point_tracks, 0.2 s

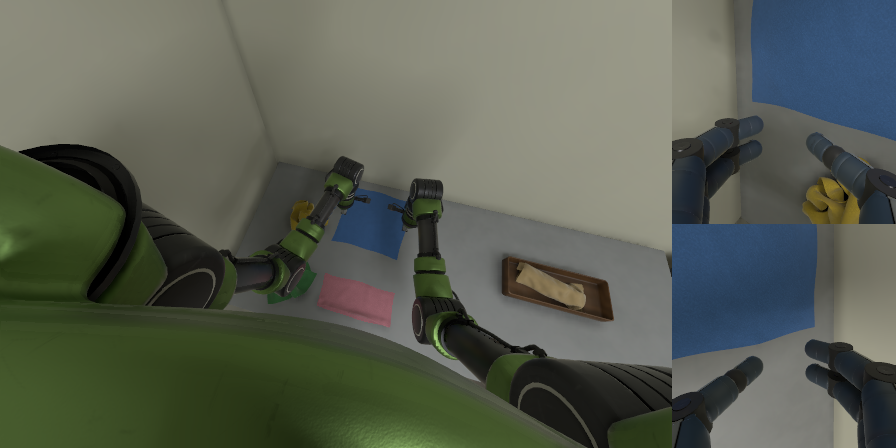R 270 -34 928, 15 -5 99, 26 -96 -8, 35, tips 0 -27 146, 12 26 147, -12 26 147. L 49 -98 957, 14 -5 99, -26 96 8, 36, tips 0 28 145, 12 -26 146, -12 -26 146. Base. Head 18 66. Camera 1772, 0 -41 -91
0: (411.7, 214.2, 0.809)
1: (404.5, 220.9, 0.930)
2: (408.7, 206.8, 0.926)
3: (0.000, -0.027, 0.146)
4: (0.012, 0.026, 0.147)
5: (-0.012, 0.026, 0.147)
10: (344.6, 195.8, 0.838)
11: (345.8, 204.7, 0.959)
12: (349.6, 190.7, 0.954)
13: (0.000, 0.028, 0.145)
14: (0.012, -0.026, 0.146)
15: (-0.012, -0.026, 0.146)
base: (0.000, 0.000, 0.000)
head: (0.310, 1.145)

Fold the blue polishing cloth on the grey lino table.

0: (409.1, 218.5, 0.839)
1: (402.4, 224.5, 0.960)
2: (406.5, 210.8, 0.955)
10: (344.3, 200.5, 0.867)
11: (345.5, 208.5, 0.988)
12: (349.3, 194.9, 0.983)
13: (0.000, 0.027, 0.145)
